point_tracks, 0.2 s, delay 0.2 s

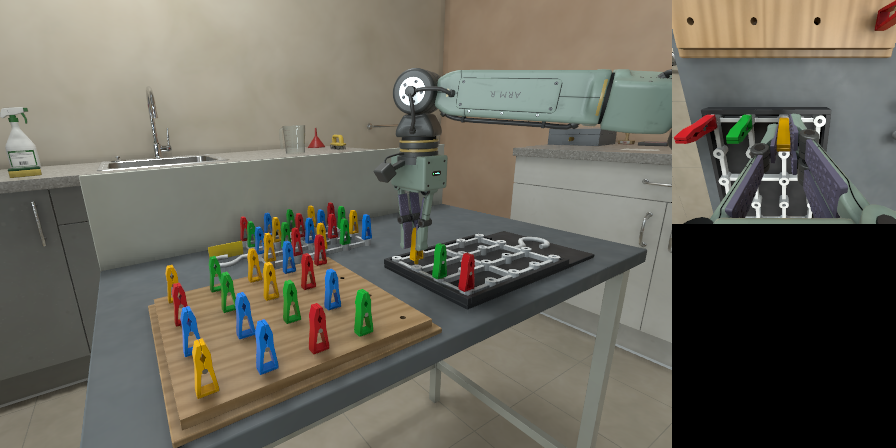R 144 26 642, 4 96 27, -50 -21 84, 12. Camera 281, -4 -96 -27
0: (417.1, 170.2, 0.610)
1: (422.1, 240.0, 0.629)
2: (409.6, 235.5, 0.656)

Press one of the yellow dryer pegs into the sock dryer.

0: (417.2, 181.8, 0.615)
1: (421.0, 250.3, 0.636)
2: (410.5, 246.1, 0.659)
